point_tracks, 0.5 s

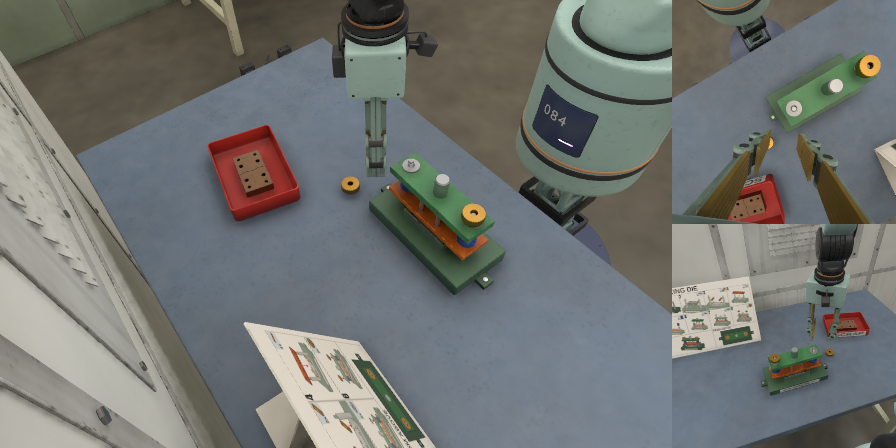R 69 -125 875, 7 59 80, -4 81 -59, 52. Base. Camera 790, -6 -58 -81
0: (374.4, 96.0, 0.778)
1: (374.6, 136.3, 0.896)
2: (375.1, 166.3, 0.853)
base: (0.000, 0.000, 0.000)

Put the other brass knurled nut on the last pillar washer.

0: (347.2, 114.1, 0.859)
1: (339.9, 150.4, 0.975)
2: (360.0, 173.8, 0.938)
